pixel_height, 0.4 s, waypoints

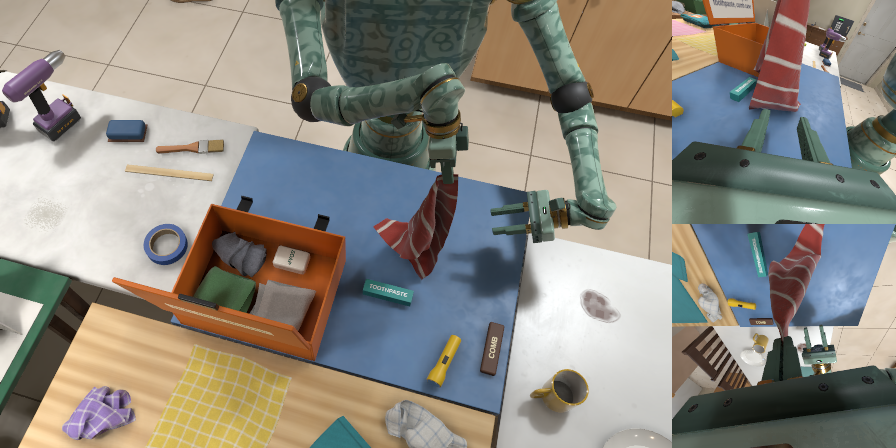R 206 1003 651, 20 95 -25, 18 22 96, 2. L 350 1213 660, -94 32 5, 4 -2 100, 39. Base. Camera 1368, -2 88 48, 100 2 0

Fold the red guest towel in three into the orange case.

R447154393504501499498 L488217163500520509500 B500500500
